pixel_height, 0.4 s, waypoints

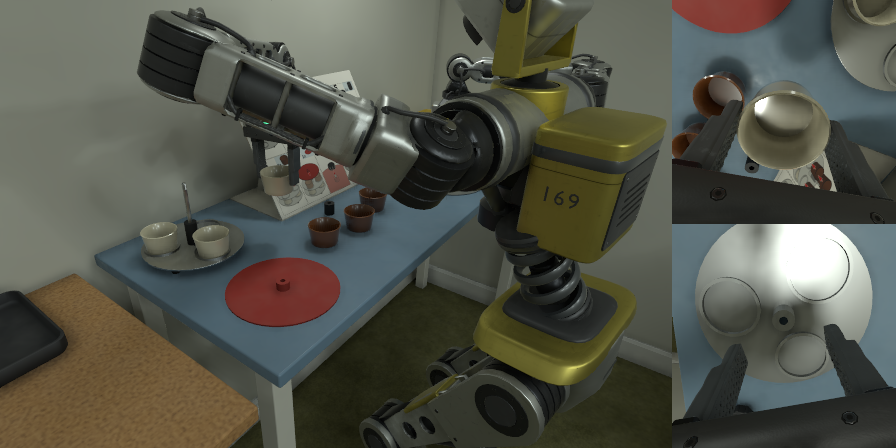R 300 376 1139, 0 100 0, -95 0 30, 65. L -114 315 810, 0 100 0, -86 0 50, 67. Base. Camera 463, 0 46 89, 100 0 0

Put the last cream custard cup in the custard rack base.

R449149087 L205178127500456501496 B500500500
